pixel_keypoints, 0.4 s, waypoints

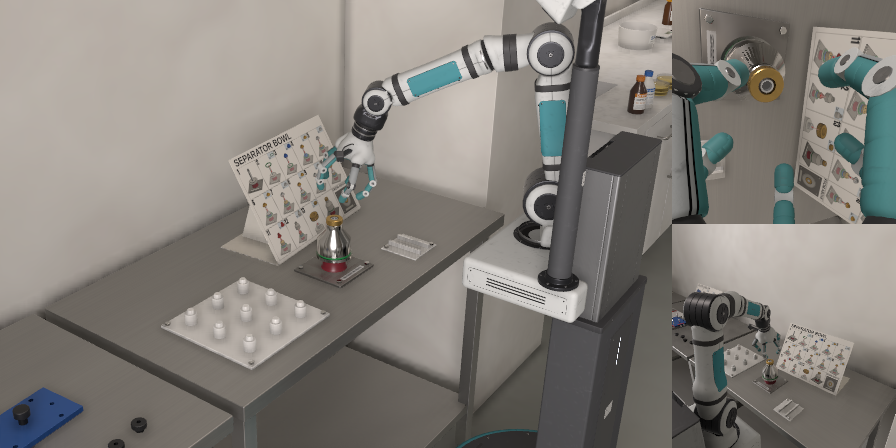R 10 -94 2246, -36 80 48, -13 -55 82, 89, tips 0 -53 146, 50 -16 147, 30 42 146, -31 42 146, -50 -16 146. Base. Camera 2007, 1 -90 -44

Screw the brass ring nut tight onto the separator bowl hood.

R536372493514448494503404491t500500500i500500500m500500500r500500500l500500500 B500500500
